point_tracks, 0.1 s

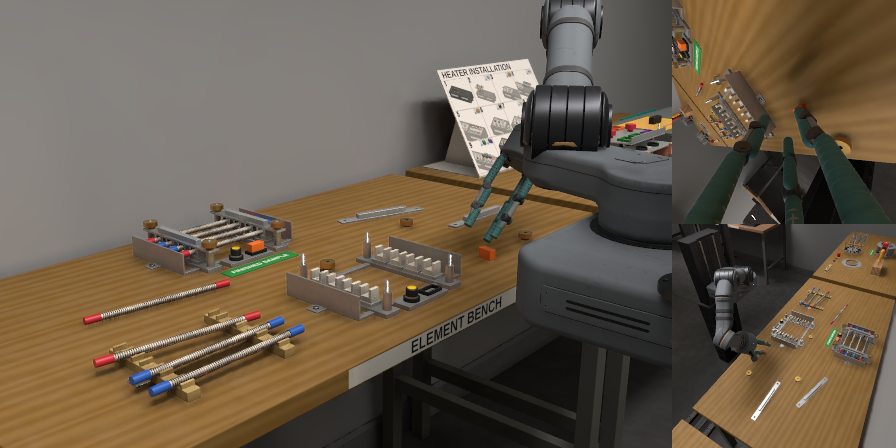R 272 8 1449, -53 84 -14, 40 39 83, 46. Base. Camera 487, -1 -96 -29
0: (517.6, 172.5, 1.465)
1: (480.4, 220.3, 1.421)
2: (489.3, 234.3, 1.476)
base: (0.000, 0.000, 0.000)

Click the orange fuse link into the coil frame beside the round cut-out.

0: (520.7, 174.9, 1.470)
1: (475.6, 215.8, 1.430)
2: (494.1, 236.7, 1.466)
